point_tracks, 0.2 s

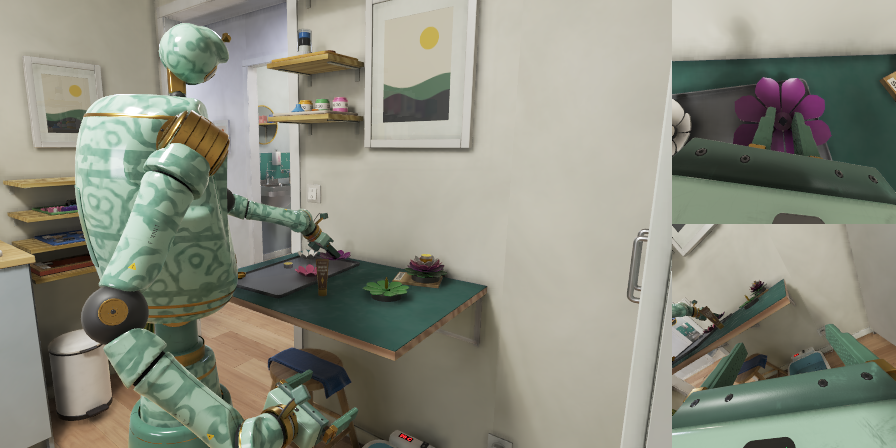R -15 334 845, 60 -8 79, 74 42 -52, 110. L -5 117 1683, 61 62 49, 52 16 -84, 24. Base. Camera 474, 0 -98 -18
0: (284.6, 420.9, 0.750)
1: (304.0, 373.9, 0.879)
2: (352.8, 415.5, 0.811)
10: (314.4, 234.3, 1.624)
11: (336.8, 254.4, 1.665)
12: (330.9, 251.9, 1.702)
base: (0.000, 0.000, 0.000)

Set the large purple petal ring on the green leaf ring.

0: (284.5, 421.0, 0.750)
1: (303.9, 374.0, 0.879)
2: (352.7, 415.6, 0.811)
10: (317.4, 229.1, 1.595)
11: (339.7, 249.6, 1.638)
12: (334.1, 247.4, 1.672)
